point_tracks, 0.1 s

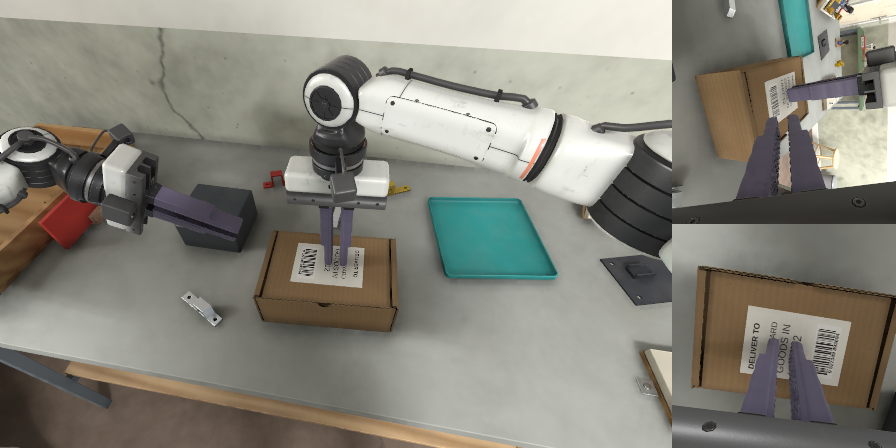R 0 50 525, -1 74 68, -100 -7 6, 12. L -158 6 496, 89 35 28, 44 -56 -70, 10. Base. Head 4 48. Camera 1352, 0 -66 -75
0: (336.2, 194.4, 0.444)
1: (345.2, 254.9, 0.524)
2: (325.2, 253.4, 0.526)
10: (146.8, 197.1, 0.463)
11: (232.6, 221.2, 0.486)
12: (228.3, 232.3, 0.507)
base: (0.000, 0.000, 0.000)
head: (0.078, 0.846)

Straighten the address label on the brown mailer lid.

0: (332.6, 191.4, 0.440)
1: (351.4, 253.6, 0.519)
2: (313.3, 250.8, 0.523)
10: (135.6, 192.6, 0.458)
11: (225.3, 209.0, 0.465)
12: (216.5, 235.6, 0.515)
